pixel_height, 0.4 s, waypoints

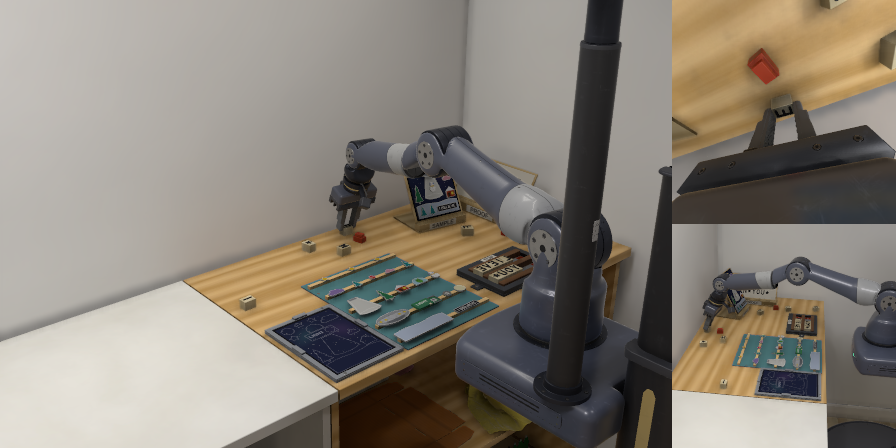R 15 816 1915, -19 94 28, -85 -1 -53, 28. Base. Camera 844, -1 39 92, 100 1 0

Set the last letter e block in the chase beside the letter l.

R356208079500500500492 B500500500
